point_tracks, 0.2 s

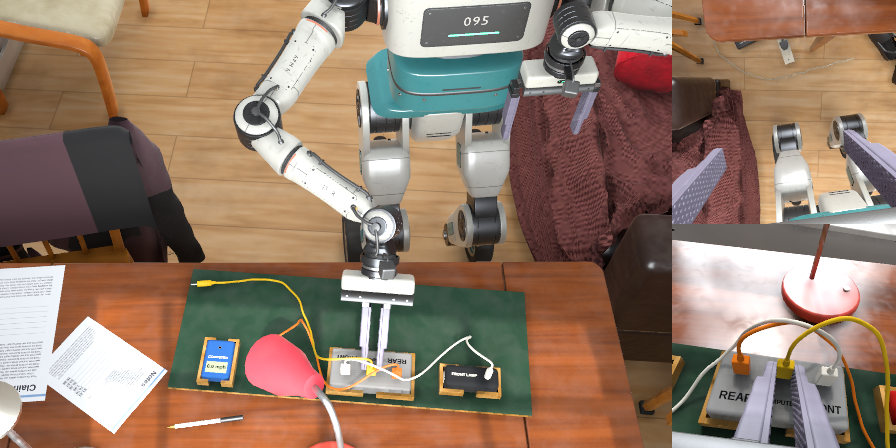R 66 253 1395, -7 98 17, -100 -8 5, 17. L 400 -187 1489, 0 56 83, -100 8 -5, 128. Base. Camera 2113, 0 -56 -83
0: (375.7, 298.1, 1.375)
1: (380.8, 362.3, 1.394)
2: (360.8, 360.6, 1.396)
10: (553.9, 83.6, 1.390)
11: (502.3, 130.3, 1.486)
12: (576.7, 124.8, 1.493)
base: (0.000, 0.000, 0.000)

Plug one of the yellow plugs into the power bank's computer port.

0: (375.5, 301.9, 1.386)
1: (376.1, 364.3, 1.410)
2: (365.3, 363.4, 1.411)
10: (553.9, 84.2, 1.390)
11: (502.3, 130.8, 1.485)
12: (576.7, 125.3, 1.493)
